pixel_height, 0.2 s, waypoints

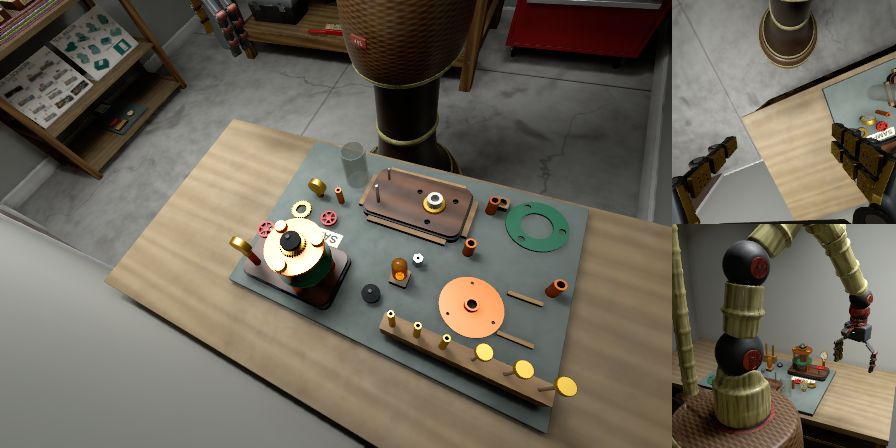R -323 376 718, 1 100 0, 68 -1 -74, 132. Base. Camera 668, -16 85 50, 98 19 0

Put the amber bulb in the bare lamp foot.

R226042292501500500500 B505538500
